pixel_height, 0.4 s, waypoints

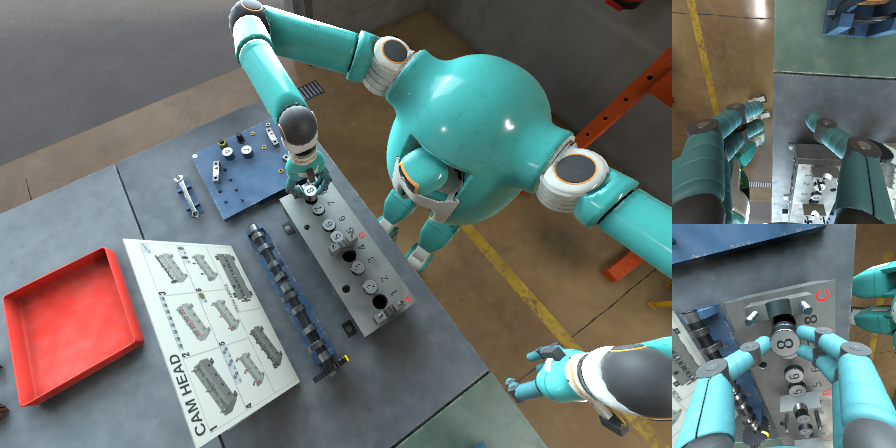R -74 676 402, 1 100 0, 92 -1 40, 26, tips 0 -22 145, 12 21 146, -12 21 147. L 338 611 -20, 1 100 0, -85 1 -53, 46, tips 0 33 146, 12 -31 147, -12 -31 147. Base. Camera 822, -1 91 41, 100 1 0

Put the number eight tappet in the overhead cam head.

R309190138500500500485t500513495i500491497m500490496 L526372211500500500501t500500500i500500500m500500500 B500500500
